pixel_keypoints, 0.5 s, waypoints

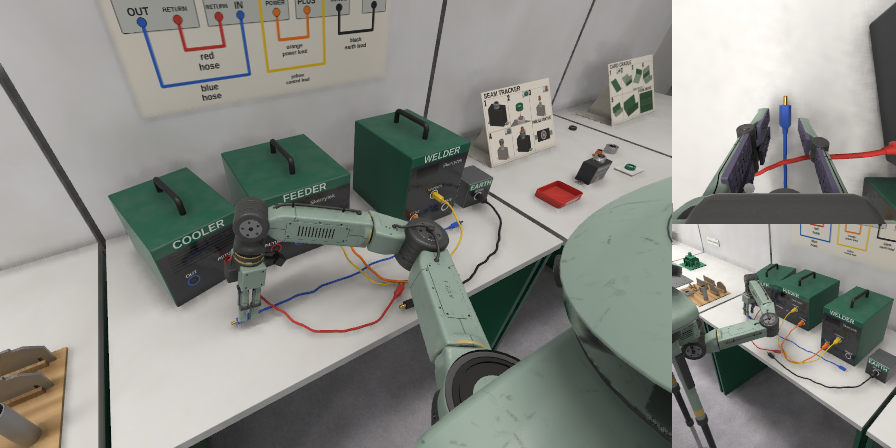R -215 193 787, -20 83 53, -50 -55 67, 36. Base. Camera 1552, 0 -77 -63

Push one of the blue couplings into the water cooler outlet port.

R414577526 B500499500
